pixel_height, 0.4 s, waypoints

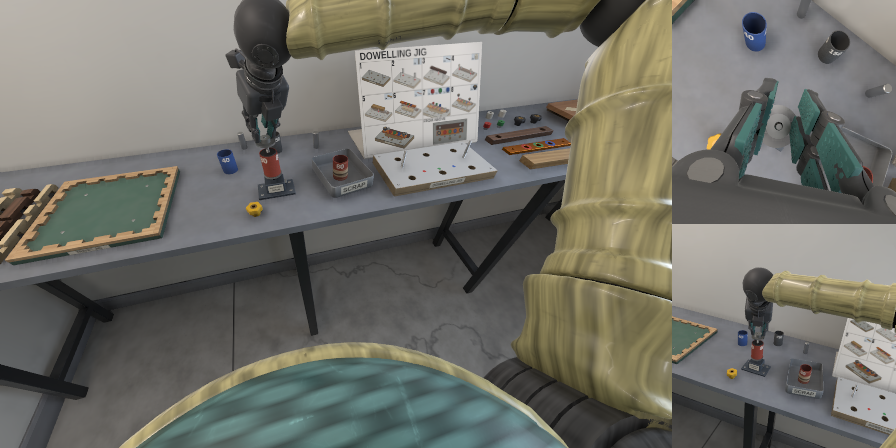R -174 272 553, -31 84 45, 83 0 56, 25. Camera 454, 0 74 68, 100 0 0

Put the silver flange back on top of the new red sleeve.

R261130172500500500495
